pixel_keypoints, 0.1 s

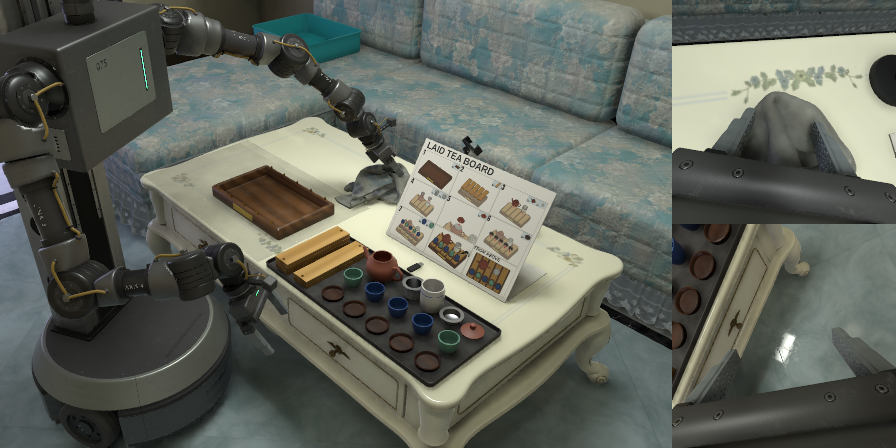R -133 229 1410, 49 74 46, -20 61 -77, 110. L 193 -184 2111, 55 58 61, 35 50 -79, 67. Base. Camera 1505, 0 -84 -54

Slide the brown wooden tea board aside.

R408598500 L539372496564418493551398498 B500500500
